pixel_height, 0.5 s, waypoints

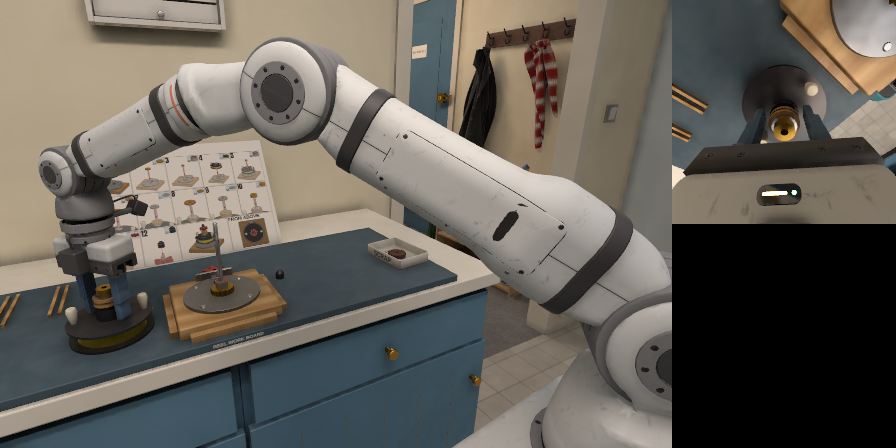R -371 321 552, 1 100 0, 95 0 -32, 54. Camera 381, 0 31 95, 100 1 0

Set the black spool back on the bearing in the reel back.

R107306061500500501451
